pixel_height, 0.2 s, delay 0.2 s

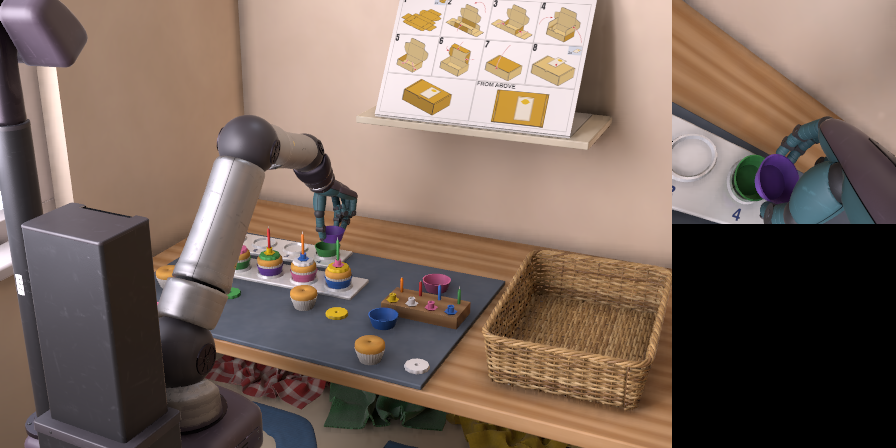R -23 746 1858, 0 100 0, 55 0 84, 51, tips 16 13 125, 23 79 126, 6 79 125, -10 41 63, -22 39 57. Camera 830, -1 37 93, 100 2 0

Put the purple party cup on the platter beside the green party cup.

R295226073500500500497t500502500i500500500m500499500r500500500l501500500
